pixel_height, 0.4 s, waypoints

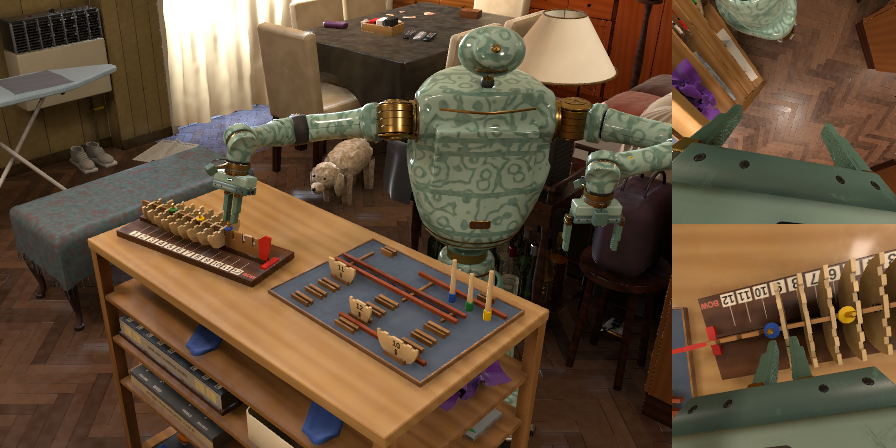R -289 908 1767, -16 96 -24, -84 0 55, 16. L 632 920 1626, 0 100 0, 100 0 0, 110. Base. Camera 1016, 0 47 88, 100 1 0

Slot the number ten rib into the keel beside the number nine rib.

R246215143500480500500 L589244095 B500500500
